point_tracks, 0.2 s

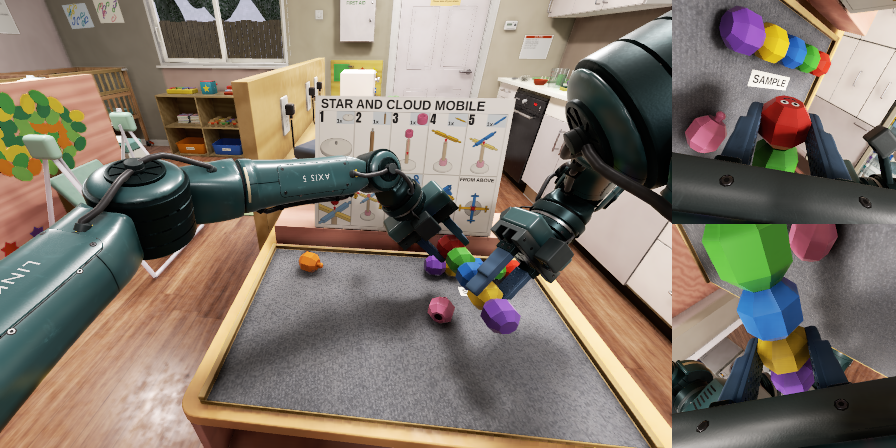R 218 102 428, -66 75 7, 71 58 40, 40. L 207 41 532, 71 58 40, 70 -64 -31, 40. Base. Camera 435, 0 -85 -53
0: (542.6, 231.4, 0.419)
1: (473.8, 282.7, 0.416)
2: (494.3, 302.5, 0.440)
10: (409.0, 205.7, 0.484)
11: (462.7, 235.4, 0.523)
12: (435.6, 255.7, 0.541)
base: (0.000, 0.000, 0.000)

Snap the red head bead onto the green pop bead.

0: (540.9, 227.1, 0.421)
1: (473.4, 279.6, 0.425)
2: (488.9, 294.3, 0.444)
10: (415.2, 211.2, 0.474)
11: (467.2, 246.2, 0.510)
12: (445.3, 261.6, 0.525)
